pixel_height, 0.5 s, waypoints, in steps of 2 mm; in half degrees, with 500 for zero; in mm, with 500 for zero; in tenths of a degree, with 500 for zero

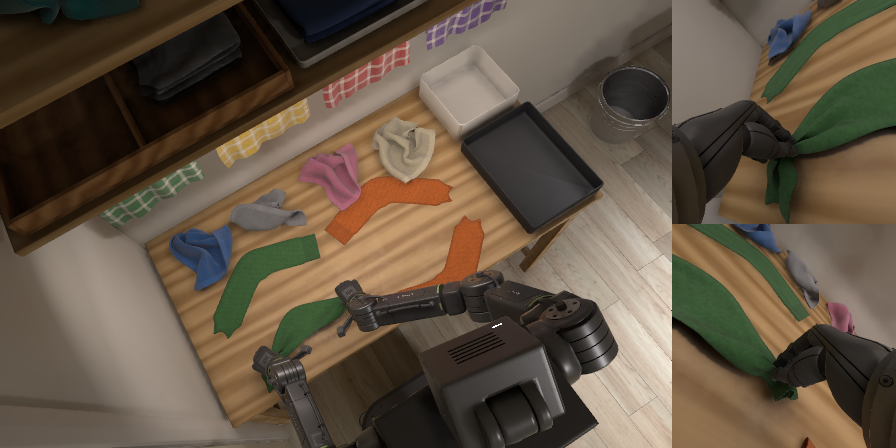R -111 1458 344, 0 100 0, -54 0 84, 1, tips 14 32 106, 18 45 106, 5 45 106, -11 39 102, -23 40 92. L -313 1458 186, 0 100 0, 84 0 -54, 0, tips 13 -33 106, 18 -45 106, 5 -44 106, -11 -38 103, -24 -40 92. Base. Camera 2288, -9 93 36, 100 10 0

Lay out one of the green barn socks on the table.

R365272416501492501499t504537479i497479490m499488494r500500500l500500500 L297335417500493500500t505461478i497522489m500511493r500500500l500500500 B500500500
